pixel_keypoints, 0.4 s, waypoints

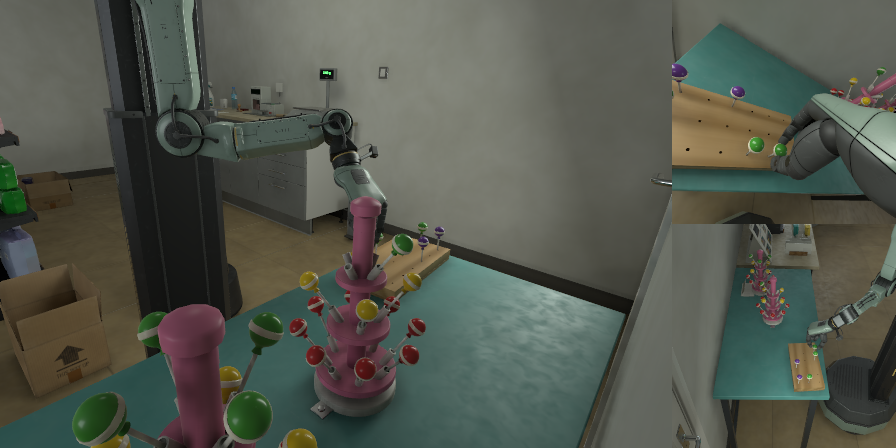R 69 33 872, -3 93 36, 45 33 -83, 12, tips 19 33 149, 21 74 151, 8 53 89, -13 48 79. Base. Camera 418, 3 -94 -35

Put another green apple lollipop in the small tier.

R532438498526513491532518502t501511497i501489496m500500497r500500496 B500500500
